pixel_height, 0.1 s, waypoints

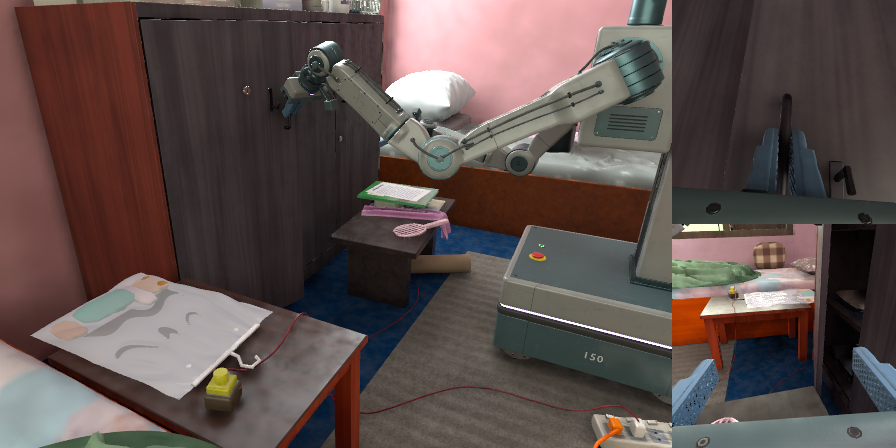R 208 375 1577, -62 10 -78, -78 -5 62, 110. L -129 207 1283, -50 68 54, -74 0 -68, 9. Camera 533, 0 39 92, 100 1 0

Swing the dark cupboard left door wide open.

R396146158500500500500 L298113326500515500491
